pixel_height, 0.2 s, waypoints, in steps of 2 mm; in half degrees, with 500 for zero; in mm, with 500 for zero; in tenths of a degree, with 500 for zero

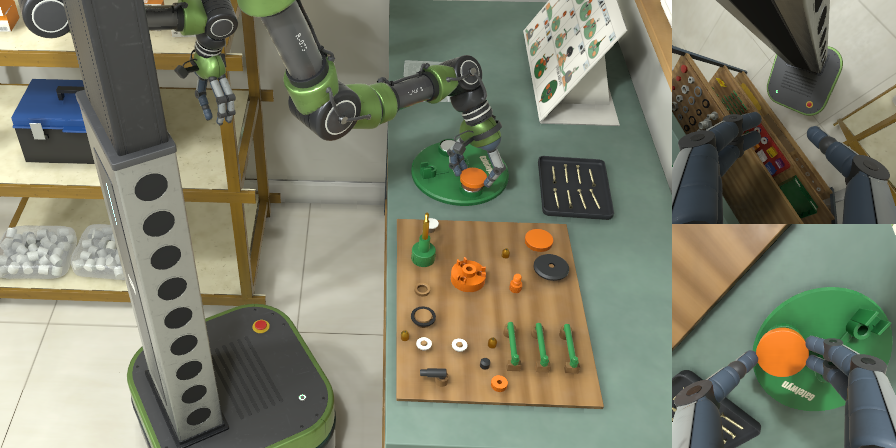R 290 1209 1420, -2 100 1, -78 -3 62, 51, tips 0 -37 145, 12 31 147, -12 31 146. L -280 1156 1566, 9 91 -39, -63 36 69, 50, tips 0 34 145, 12 -33 146, -12 -33 146. Base. Camera 2118, -1 69 72, 100 1 0

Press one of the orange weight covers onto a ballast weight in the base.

R472174452499500499485t500508499i500494499m500496499 L215114481500500500501t500500500i500499500m500499500 B500500500
